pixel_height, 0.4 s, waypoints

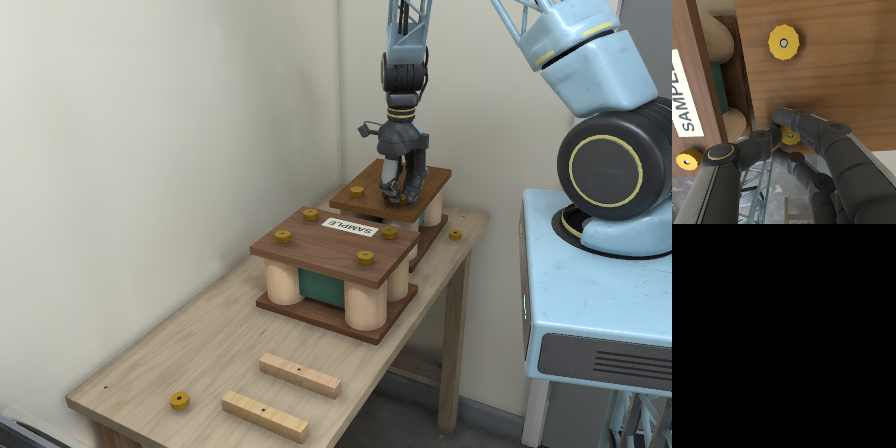R 128 577 1232, 0 100 -1, 56 1 83, 23, tips 0 -15 174, 30 -6 172, 0 32 179, -30 -5 172. Base. Camera 754, -1 47 88, 100 3 0

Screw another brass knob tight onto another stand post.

R398193177500495500485t500520490i500500500m500477493r500500500 B500500500
